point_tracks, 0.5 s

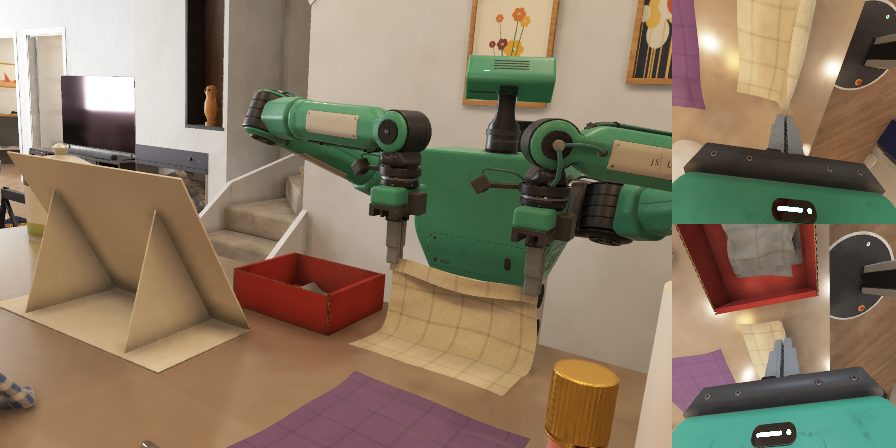R 100 54 951, -5 98 20, 58 -13 81, 2. L 289 92 821, -5 98 20, 58 -13 80, 2. Base. Camera 1286, 6 -98 -20
0: (398.6, 184.7, 0.927)
1: (390.5, 255.8, 0.942)
2: (396.9, 253.5, 0.960)
10: (541.6, 205.0, 0.797)
11: (533.8, 283.8, 0.830)
12: (529.3, 287.1, 0.812)
base: (0.000, 0.000, 0.000)

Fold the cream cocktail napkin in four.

0: (400.2, 192.2, 0.937)
1: (392.4, 262.3, 0.953)
2: (398.1, 260.1, 0.969)
10: (542.2, 214.2, 0.807)
11: (534.3, 291.9, 0.839)
12: (530.3, 295.0, 0.823)
base: (0.000, 0.000, 0.001)
